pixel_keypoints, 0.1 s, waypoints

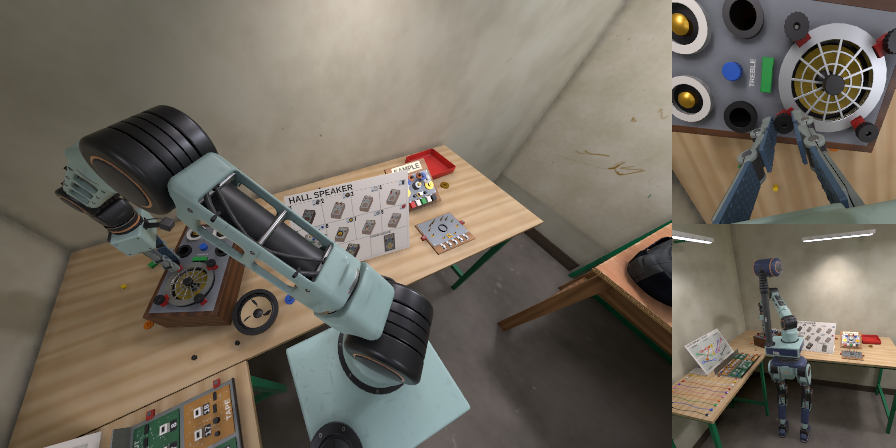R -487 112 664, 0 61 79, 41 72 -56, 23. Base. Head -24 52. Camera 1548, 0 -61 -79

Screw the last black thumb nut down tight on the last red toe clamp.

R308520495335543499335564491 B500500500 E504498
